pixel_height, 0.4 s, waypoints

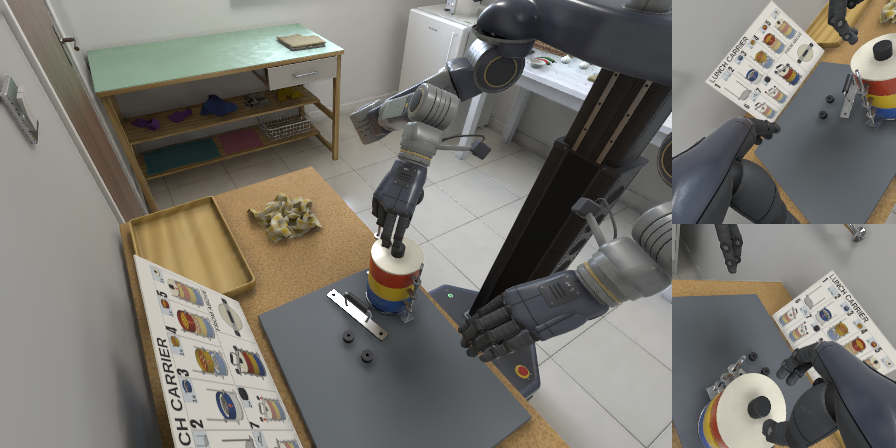R 133 480 483, 0 100 0, -50 0 -87, 49, tips 15 14 125, 24 79 126, 6 79 126, -10 41 66, -21 39 59. L 275 480 275, 0 100 0, 100 0 9, 96, tips 18 25 118, 23 -117 119, 4 -120 123, -14 -118 117, -33 -115 95. Base. Camera 707, 1 69 72, 100 -2 0

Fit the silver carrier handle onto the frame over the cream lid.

R373235254516510488501t500500500i500500500m500500500r500499500l500500500 L509331226t500501500i500500500m500500500r500500500l500501501 B500500500
